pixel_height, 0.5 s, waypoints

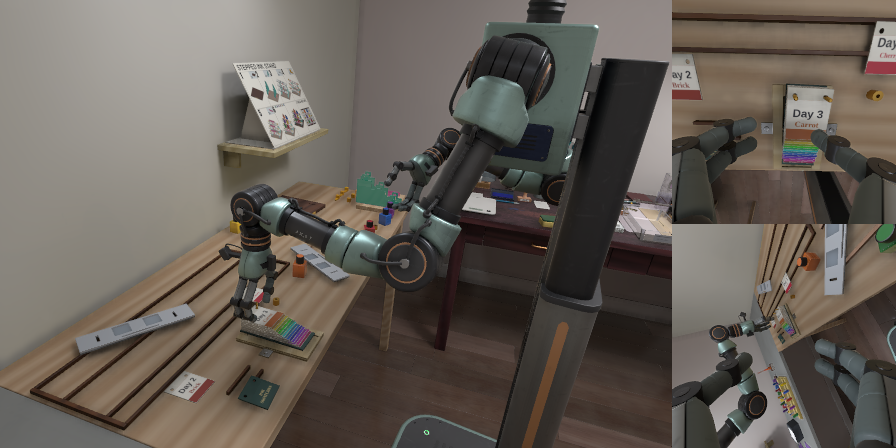R 173 364 1090, -67 50 -55, 45 86 23, 67, tips 0 -43 142, 12 41 143, -12 41 143. L -140 528 779, 0 100 0, 37 0 93, 56, tips 0 37 139, 12 -36 139, -12 -36 139. Base. Camera 615, 2 39 92, 100 -5 0

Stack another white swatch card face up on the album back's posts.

R393194251500500500499t500500500i500500499m500500500 L213335089500498500488t500495498i500504498m500504498 B500500500
